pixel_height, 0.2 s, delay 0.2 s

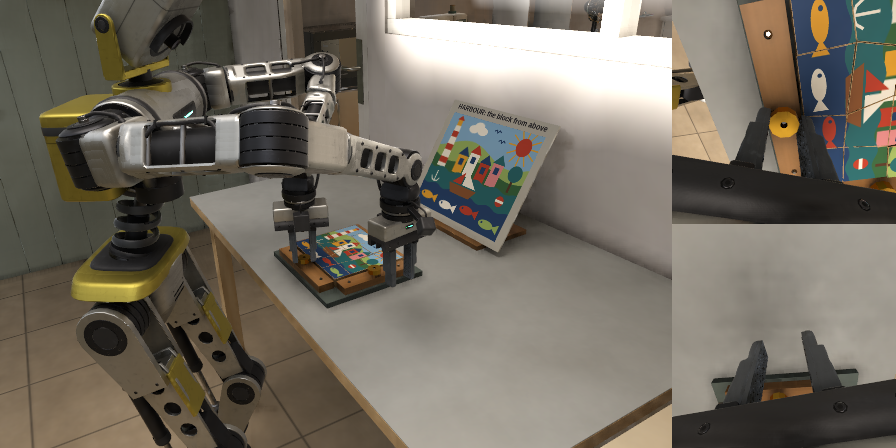R 93 514 874, 0 100 -1, -80 0 -60, 35. L -95 551 1037, 0 100 0, 99 0 11, 27. Base. Camera 601, -2 42 91, 100 5 0

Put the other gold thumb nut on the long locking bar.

R399274087 L303254049500501500515 B500500500
